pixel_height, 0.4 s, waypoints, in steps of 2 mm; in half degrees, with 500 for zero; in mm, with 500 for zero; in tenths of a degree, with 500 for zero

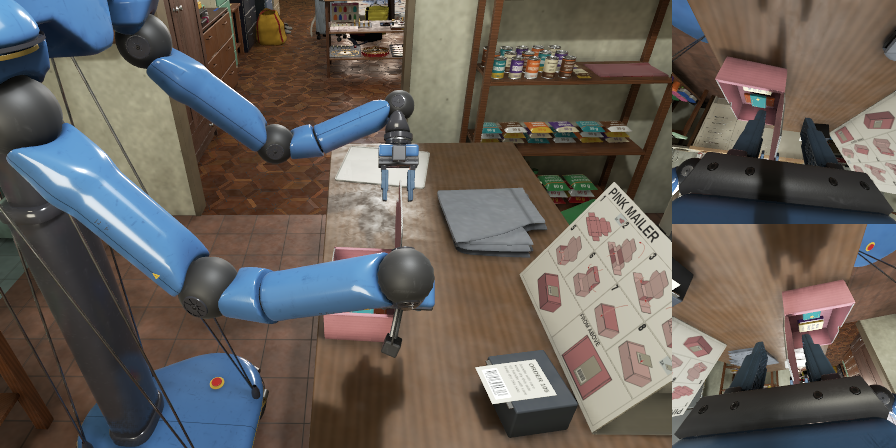R 104 587 614, 9 79 61, -99 2 11, 50. L 136 588 977, -4 79 -62, 100 -1 -8, 50. Base. Camera 1571, -1 56 83, 100 2 0

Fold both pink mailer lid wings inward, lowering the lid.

R400284492500497503500 L397206491500500501500 B500500500
